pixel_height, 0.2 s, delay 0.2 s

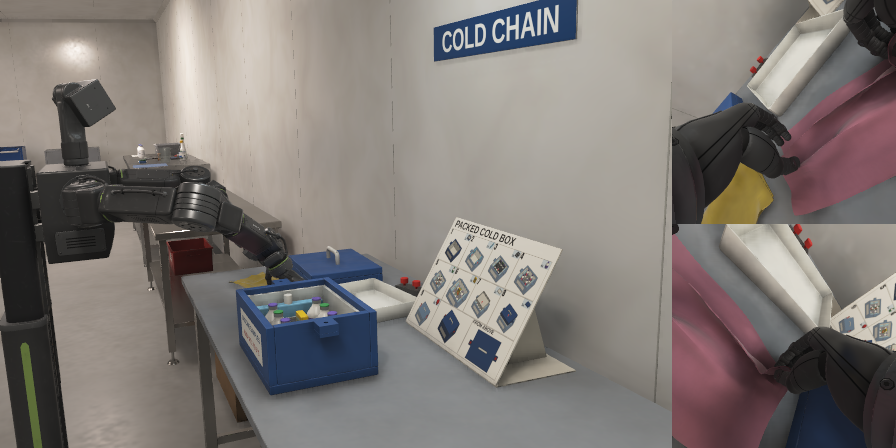R -121 529 1590, -9 98 -20, 96 14 26, 0, tips 13 37 102, 17 47 105, 3 47 105, -10 43 102, -23 45 92. L -181 515 1758, -1 100 0, -97 0 -23, 24, tips 13 -21 104, 18 -58 105, 3 -58 105, -11 -59 102, -23 -61 92. Base. Camera 563, -1 18 98, 100 4 0

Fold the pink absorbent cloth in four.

R297312034500500500501t500504498i500497499m500500499r500500500l500500500 L286296028499502499501t500501500i500500500m500500500r500500500l501501500 B500500500
